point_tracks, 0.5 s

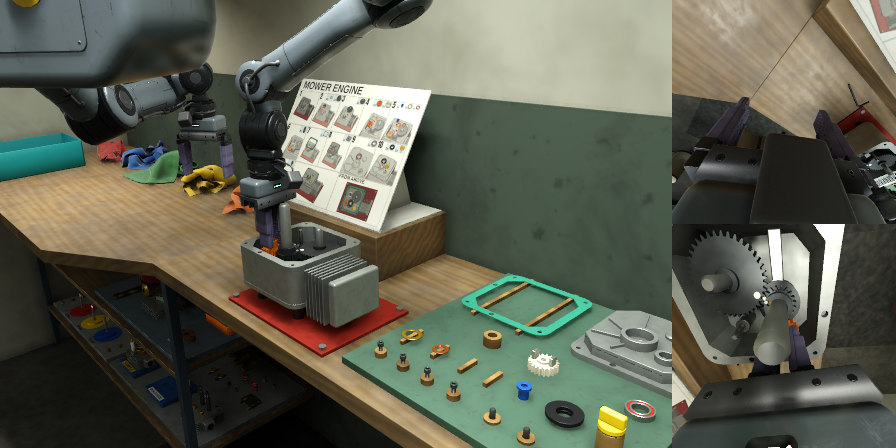R -120 28 1100, 4 94 34, -67 28 -69, 17. L -291 -121 1325, 4 94 34, 94 8 -34, 94. Base. Camera 521, -4 -94 -34
0: (266.3, 176.0, 1.059)
1: (278.3, 234.9, 1.112)
2: (263.9, 240.6, 1.087)
10: (200.4, 116.6, 1.284)
11: (228.7, 171.0, 1.306)
12: (185.2, 168.3, 1.344)
base: (0.000, 0.000, 0.000)

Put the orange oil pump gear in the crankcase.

0: (266.8, 176.2, 1.059)
1: (281.2, 233.9, 1.118)
2: (260.9, 241.9, 1.082)
10: (200.3, 116.7, 1.284)
11: (228.6, 171.1, 1.305)
12: (185.1, 168.4, 1.344)
